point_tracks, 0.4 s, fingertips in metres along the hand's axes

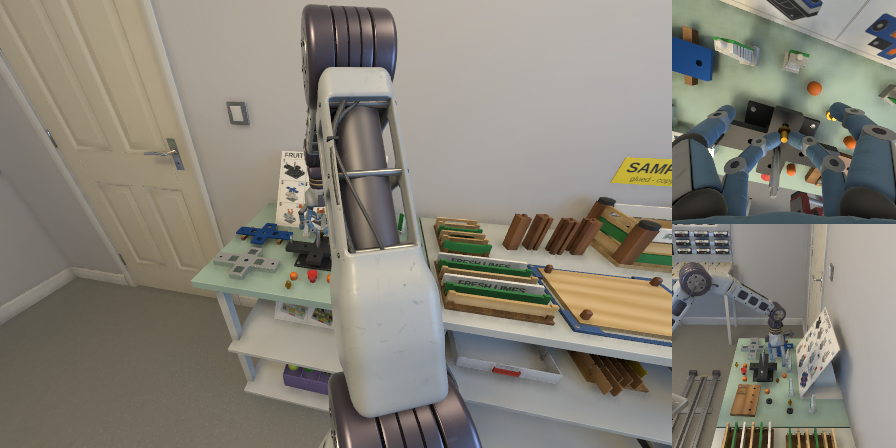R -51 12 805, 0 86 52, 99 -7 12, 105, tips 18 -62 146, 18 59 147, -18 11 146, -18 -11 146. Base. Head -52 31. Camera 511, 0 -86 -51
0: (318.7, 193.7, 0.744)
1: (301.0, 227.9, 0.798)
2: (338.3, 225.3, 0.813)
3 thumb: (0.018, -0.062, 0.146)
4 index: (0.018, 0.059, 0.147)
5 middle: (-0.018, 0.011, 0.146)
6 ring: (-0.018, -0.011, 0.146)
base: (0.000, 0.000, 0.000)
head: (-0.915, 0.541)

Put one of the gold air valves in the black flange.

0: (318.8, 195.9, 0.744)
1: (301.2, 230.0, 0.799)
2: (338.5, 227.4, 0.813)
4 index: (0.018, 0.060, 0.147)
5 middle: (-0.018, 0.003, 0.143)
6 ring: (-0.018, -0.003, 0.143)
base: (0.000, 0.000, 0.001)
